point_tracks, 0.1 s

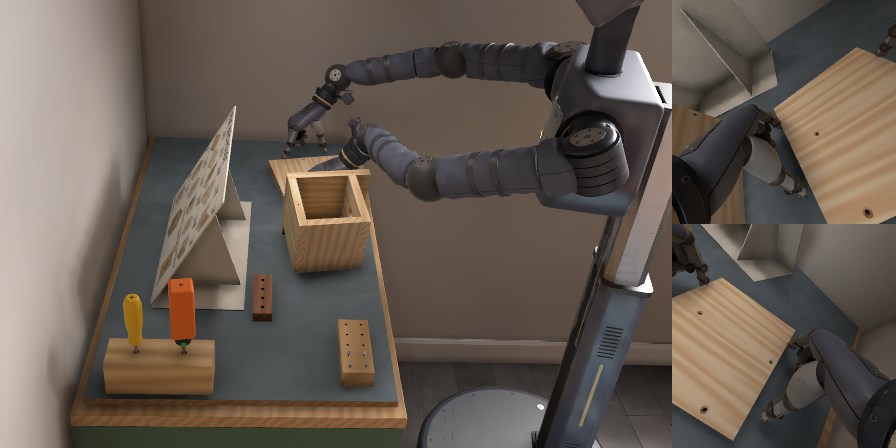R -86 -194 2170, -2 89 45, -91 17 -38, 72, tips 15 -12 123, 15 106 124, 6 44 75, -10 40 66, -21 39 60. L -40 -63 2007, -10 75 65, 97 -6 22, 66, tips 15 12 123, 16 -94 126, 6 -43 75, -10 -40 66, -21 -39 60. Base. Camera 1093, 8 -83 -55
0: (303.5, 109.7, 2.116)
1: (318.7, 149.6, 2.188)
2: (287.6, 154.2, 2.153)
3: (0.015, -0.012, 0.123)
4: (0.015, 0.106, 0.124)
5: (0.006, 0.044, 0.075)
6: (-0.010, 0.040, 0.066)
7: (-0.021, 0.039, 0.060)
10: (323.7, 159.7, 1.928)
11: (335.9, 197.0, 2.016)
12: (302.4, 198.9, 1.997)
13: (0.015, 0.012, 0.123)
14: (0.016, -0.094, 0.126)
15: (0.006, -0.043, 0.075)
16: (-0.010, -0.040, 0.066)
17: (-0.021, -0.039, 0.060)
base: (0.000, 0.000, 0.000)

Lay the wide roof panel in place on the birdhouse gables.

0: (303.0, 112.0, 2.113)
1: (318.3, 151.8, 2.185)
2: (287.1, 156.8, 2.147)
3: (0.015, -0.012, 0.122)
4: (0.023, 0.113, 0.121)
6: (-0.010, 0.041, 0.066)
7: (-0.021, 0.039, 0.059)
10: (323.9, 160.4, 1.932)
11: (336.2, 197.6, 2.020)
12: (302.6, 199.0, 2.002)
14: (0.021, -0.095, 0.127)
15: (0.006, -0.044, 0.075)
16: (-0.010, -0.041, 0.066)
